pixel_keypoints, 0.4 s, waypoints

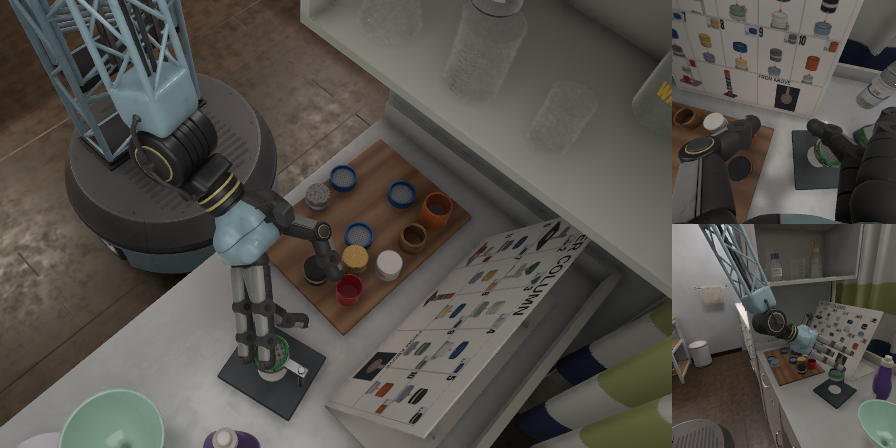R -31 97 812, 62 71 34, -55 70 -46, 63, tips 0 -44 176, 30 123 159, 0 42 178, -30 123 159. Camera 909, 6 -48 -87

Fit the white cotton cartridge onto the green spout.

R455497528520518554509594549t500500500i500502498r500502498
